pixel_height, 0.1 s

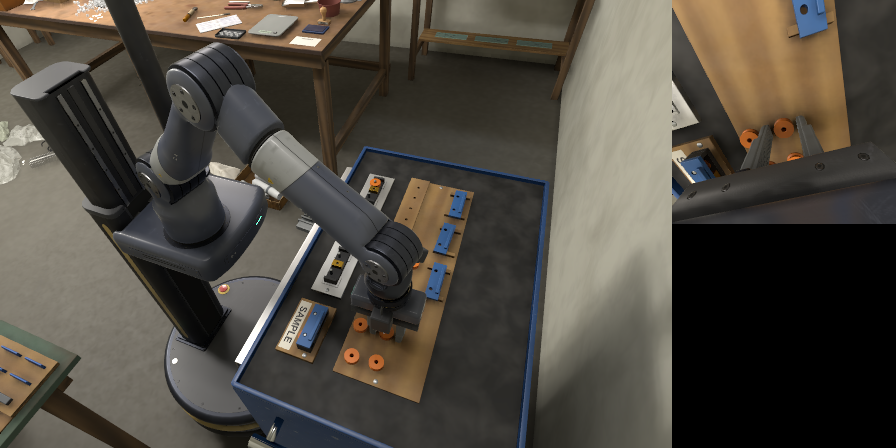R 46 665 339, 0 100 0, 93 0 -38, 36. Base. Camera 678, -5 74 67, 100 7 0

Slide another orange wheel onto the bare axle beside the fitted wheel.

R386329014500500500478
